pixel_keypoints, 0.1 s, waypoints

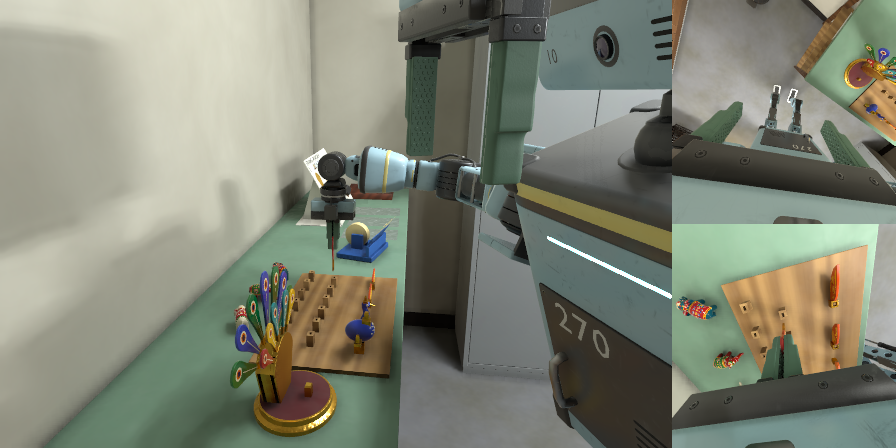R -8 54 1188, -1 97 25, 99 5 -16, 3. L 80 -51 304, 1 96 28, -20 -28 94, 110. Base. Camera 525, -1 -96 -28

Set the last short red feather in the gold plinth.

R489463407483538369489538370 L628114499580374499668410499 B500501500
